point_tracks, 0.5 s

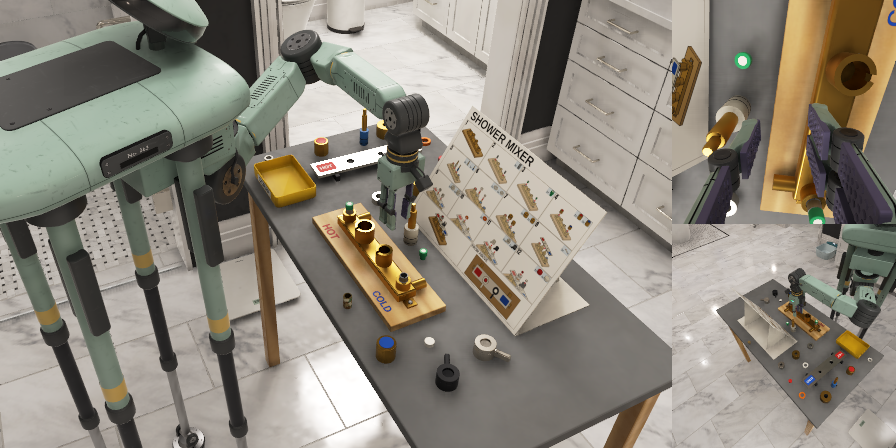R 131 -21 1437, -1 77 64, -83 35 -44, 37. Base. Camera 1022, 0 -77 -64
0: (400.0, 167.3, 1.359)
1: (406.3, 208.6, 1.449)
2: (385.4, 217.9, 1.424)
base: (0.000, 0.000, 0.000)

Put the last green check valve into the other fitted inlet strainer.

0: (429.1, 187.5, 1.378)
1: (434.9, 226.8, 1.468)
2: (413.6, 237.3, 1.441)
